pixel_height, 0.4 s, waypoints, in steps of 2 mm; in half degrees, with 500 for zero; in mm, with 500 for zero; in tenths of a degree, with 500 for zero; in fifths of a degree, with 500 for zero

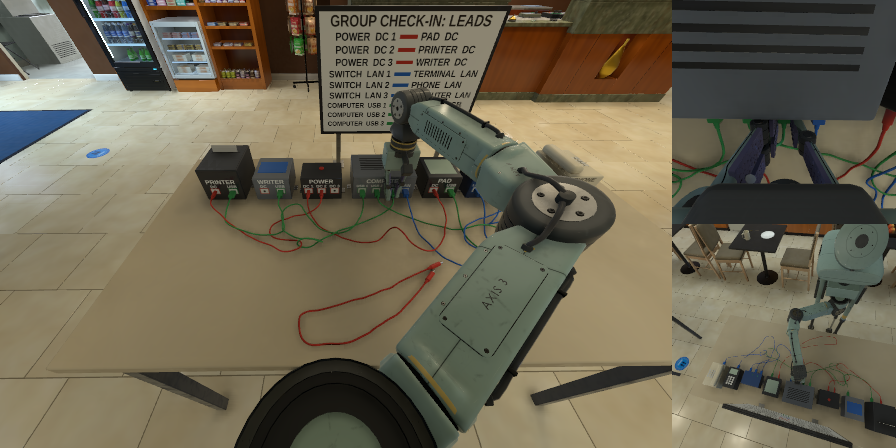R 168 447 567, 0 100 3, 100 0 2, 15. Base. Head 0 46. Camera 1295, 0 72 70, 100 0 0

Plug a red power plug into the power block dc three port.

R391191424500500500515 B500500500 E501500
